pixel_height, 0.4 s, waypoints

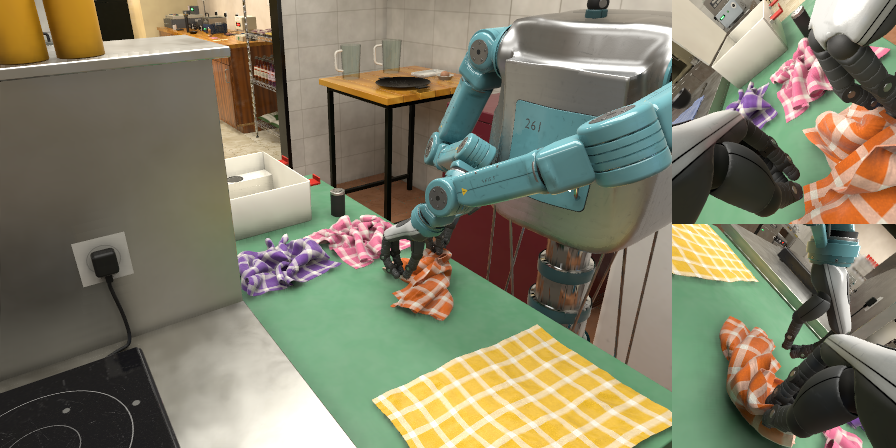R 205 539 983, -10 99 -9, -75 -14 -65, 0, tips 15 36 126, 21 49 125, 5 48 126. L 119 544 896, 0 100 -1, 76 -1 -66, 2, tips 15 -39 124, 21 -56 125, 4 -56 125. Base. Camera 601, -1 44 90, 100 3 0

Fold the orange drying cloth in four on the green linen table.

R438247062500499500501t502523492i499490495m500493496 L402283025500507500502t500502500i500500500m500500500 B500500500
